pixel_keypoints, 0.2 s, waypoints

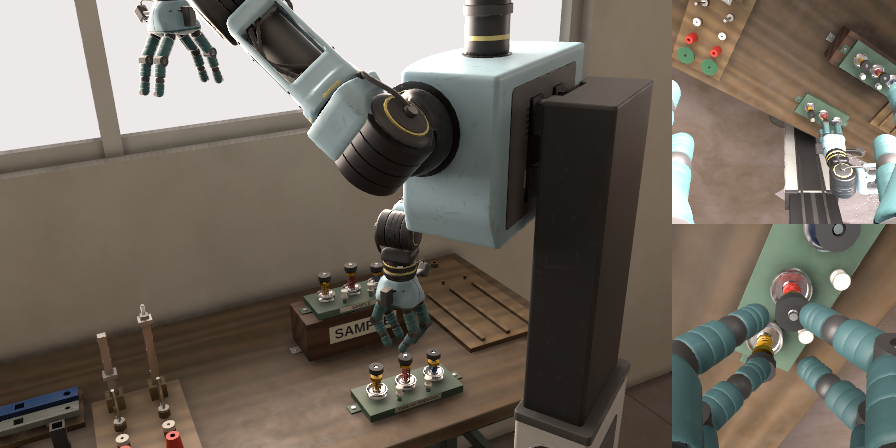R 122 214 1198, 5 92 38, 77 20 -60, 16, tips 18 -16 131, 19 17 131, -19 16 131, -19 -16 131. L -265 -246 1101, 5 93 37, 59 -33 73, 112, tips 19 66 131, 19 -66 131, -19 -66 131, -19 66 131. Base. Camera 777, -5 -93 -37

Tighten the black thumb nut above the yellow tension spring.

R554585500546670491563670508t501501500i500500500m500500500r500499500 L336177500 B500500500
